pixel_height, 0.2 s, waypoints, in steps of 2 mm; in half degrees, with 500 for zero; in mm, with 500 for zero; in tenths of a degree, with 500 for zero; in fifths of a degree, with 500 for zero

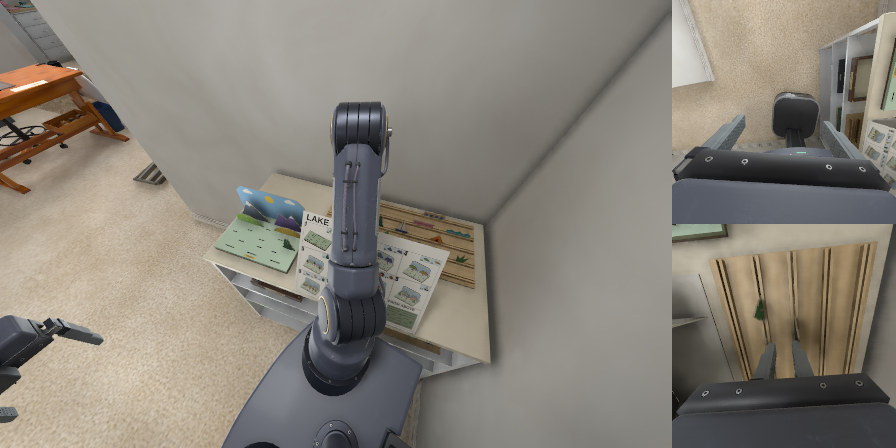R 84 654 592, 0 100 0, 34 0 94, 22. L -460 436 35, 0 100 0, 53 0 85, 110. Base. Head -58 52. Camera 1589, 0 79 62, 100 0 0

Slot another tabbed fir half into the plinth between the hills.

R358207459500500500500 L052372576500500500500 B500500500
